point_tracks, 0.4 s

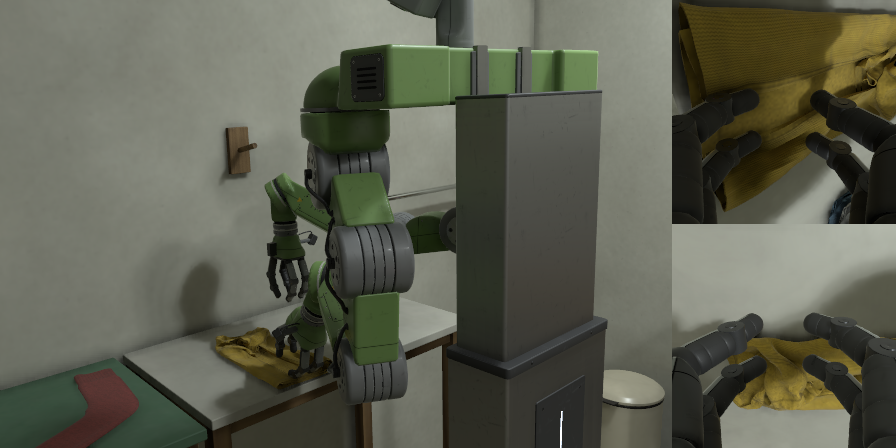R -116 170 1546, 4 98 19, 64 12 -76, 29, tips 19 -22 147, 18 22 146, -18 23 147, -18 -22 146. L -93 295 1354, -32 73 61, -53 -67 52, 37, tips 19 27 147, 18 -26 146, -18 -26 147, -18 26 146. Base. Camera 579, -4 -98 -20
0: (285.5, 244.5, 1.523)
1: (282.6, 289.7, 1.565)
2: (294.1, 293.7, 1.527)
3: (0.019, -0.022, 0.147)
4: (0.018, 0.022, 0.146)
5: (-0.018, 0.023, 0.147)
6: (-0.018, -0.022, 0.146)
10: (308.4, 323.9, 1.281)
11: (285.9, 348.5, 1.369)
12: (298.8, 368.9, 1.340)
13: (0.019, 0.027, 0.147)
14: (0.018, -0.026, 0.146)
15: (-0.018, -0.026, 0.147)
16: (-0.018, 0.026, 0.146)
base: (0.000, 0.000, 0.000)

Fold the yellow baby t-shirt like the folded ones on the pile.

0: (285.4, 244.6, 1.523)
1: (282.6, 289.7, 1.564)
2: (294.0, 293.7, 1.527)
3: (0.019, -0.023, 0.147)
4: (0.018, 0.022, 0.147)
5: (-0.018, 0.022, 0.147)
6: (-0.018, -0.023, 0.146)
10: (312.4, 328.0, 1.271)
11: (288.9, 351.8, 1.360)
12: (303.0, 374.1, 1.328)
13: (0.019, 0.027, 0.146)
14: (0.018, -0.031, 0.148)
15: (-0.018, -0.029, 0.147)
